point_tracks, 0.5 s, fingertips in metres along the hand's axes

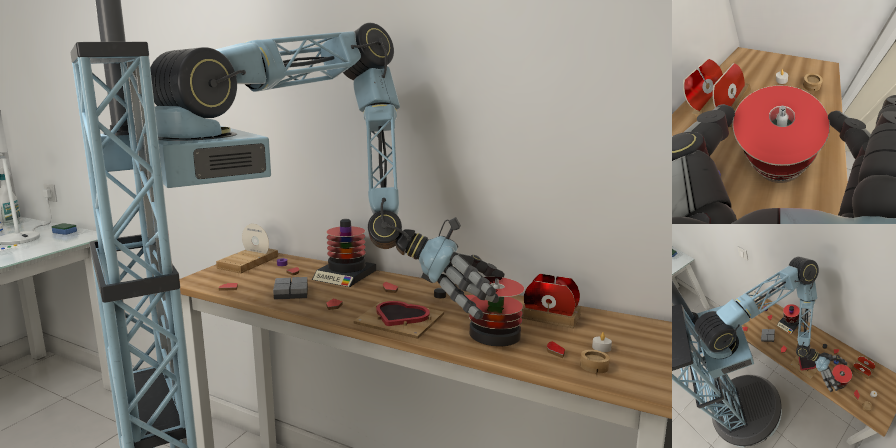R 358 138 1302, 87 45 -22, -36 26 -90, 116, tips 0 -73 176, 30 118 163, 0 66 178, -30 116 164. Camera 1403, -3 -97 -25
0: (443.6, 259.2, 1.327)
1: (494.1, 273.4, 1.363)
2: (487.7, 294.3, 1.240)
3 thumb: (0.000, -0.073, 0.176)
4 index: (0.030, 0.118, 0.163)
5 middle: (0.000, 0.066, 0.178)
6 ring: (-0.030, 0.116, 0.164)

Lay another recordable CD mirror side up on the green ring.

0: (443.2, 269.8, 1.334)
1: (493.1, 284.8, 1.363)
2: (487.4, 304.3, 1.253)
3 thumb: (0.000, -0.070, 0.177)
4 index: (0.030, 0.120, 0.162)
5 middle: (0.000, 0.062, 0.179)
